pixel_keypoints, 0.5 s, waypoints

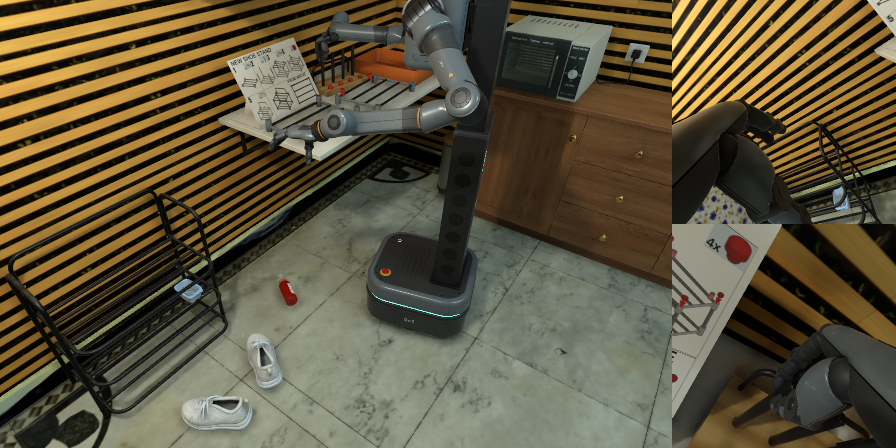R -66 -799 2186, -3 76 65, -65 -51 57, 6, tips 16 37 123, 24 58 125, 6 60 125, -15 75 121. L -138 -229 1442, -35 64 68, 86 51 -4, 96, tips 17 13 122, 29 -106 123, 6 -107 125, -18 -107 121. Base. Camera 1642, -2 -80 -60

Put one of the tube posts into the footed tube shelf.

R486191476486231479485231475t503510498i499496499m500492498r500500500 L467348500471406500441378500 B500500500
